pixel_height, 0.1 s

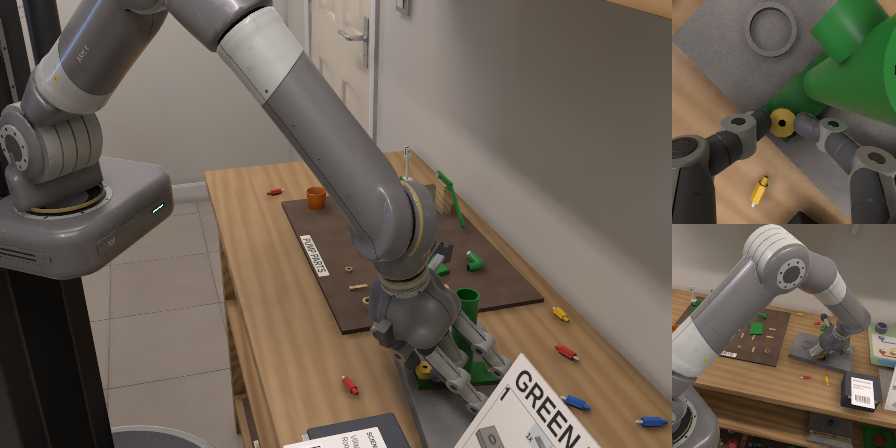R 121 614 773, 22 94 27, 78 0 -62, 18, tips 0 -23 175, 30 112 166, 0 18 177, -30 113 166. Camera 675, 0 46 89, 100 0 0

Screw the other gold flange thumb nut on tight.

R423363060499544500486t500525489i500492505m500466482r500492505
